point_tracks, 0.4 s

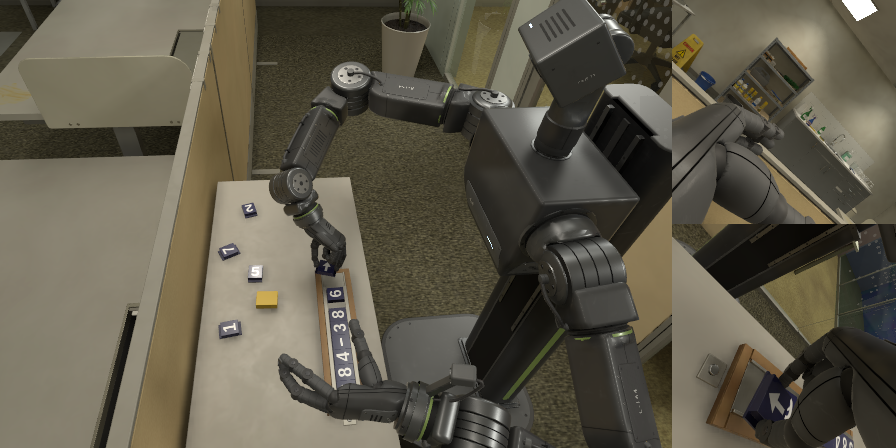R -20 91 976, -14 88 45, 98 19 -7, 20, tips 12 17 104, 13 61 106, 5 37 55, -8 34 50, -18 34 45. L -17 147 535, -54 -65 53, 84 -34 43, 81, tips 13 10 103, 18 -89 104, 3 -89 105, -11 -90 102, -24 -88 86. Base. Camera 829, 4 -68 -73
0: (333.5, 215.9, 0.921)
1: (317.4, 261.9, 0.977)
2: (334.9, 265.4, 0.975)
3: (0.012, 0.017, 0.104)
4: (0.013, 0.061, 0.106)
5: (0.005, 0.037, 0.055)
6: (-0.008, 0.034, 0.050)
7: (-0.018, 0.034, 0.045)
10: (379.0, 432.5, 0.471)
11: (354.3, 325.3, 0.556)
12: (284.2, 363.1, 0.513)
13: (0.013, 0.010, 0.103)
14: (0.018, -0.089, 0.104)
15: (0.003, -0.089, 0.105)
16: (-0.011, -0.090, 0.102)
17: (-0.024, -0.088, 0.086)
base: (0.000, 0.000, 0.000)

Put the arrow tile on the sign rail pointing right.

0: (332.1, 222.5, 0.928)
1: (326.1, 270.7, 0.980)
2: (337.2, 270.3, 0.982)
3: (0.013, 0.024, 0.104)
4: (0.013, 0.056, 0.105)
6: (-0.008, 0.035, 0.050)
10: (379.1, 432.7, 0.470)
11: (354.4, 325.5, 0.556)
12: (284.2, 363.2, 0.513)
